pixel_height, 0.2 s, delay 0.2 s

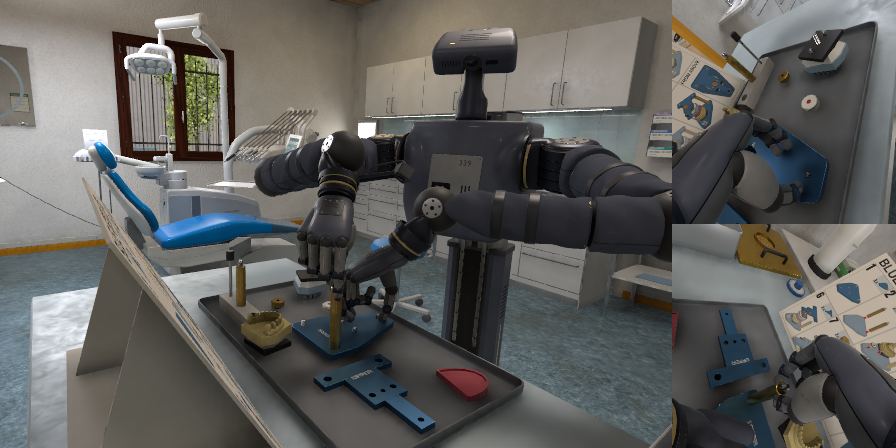R 8 215 580, 0 100 0, -20 0 -98, 2, tips 10 35 125, 20 59 126, 6 45 69, -10 42 62, -21 41 56. L 64 298 678, 0 100 0, 99 0 -17, 40, tips 15 -19 124, 24 -74 125, 6 -74 125, -10 -40 66, -22 -39 59. Camera 330, 1 20 98, 100 -3 0

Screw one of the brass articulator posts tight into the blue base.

R335288114500500500501t507498500i495503500m500500499r500500499l500500500 L367319021500500500501t500501501i500500501m500499501r500500500l500500500
